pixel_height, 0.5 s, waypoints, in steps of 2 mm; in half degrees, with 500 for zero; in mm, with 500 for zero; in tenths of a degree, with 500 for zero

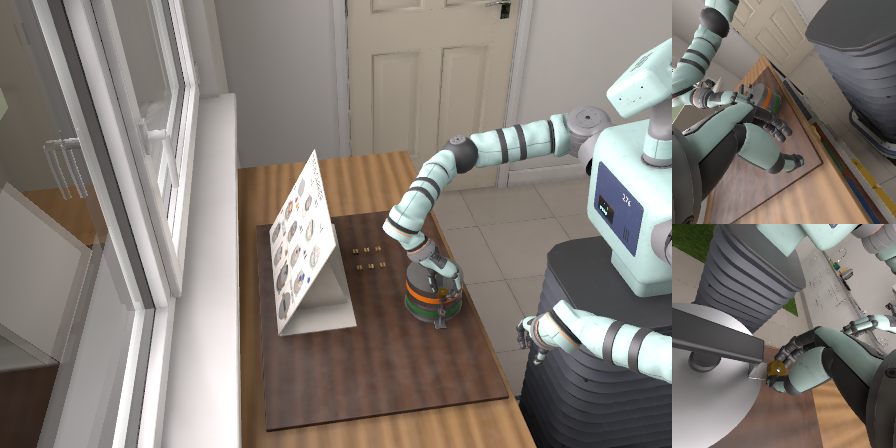R 205 1026 1075, 0 100 0, 89 0 -45, 20, tips 13 23 104, 20 57 105, 5 56 105. L 352 989 853, 0 100 0, 23 0 -97, 30, tips 13 -18 105, 20 -60 105, 5 -61 105. Base. Camera 1954, -3 61 80, 100 4 0

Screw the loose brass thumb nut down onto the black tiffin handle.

R442290464500559501484t500505499i500498500m500496499 L531351483500500500499t500500500i500500500 B500500500
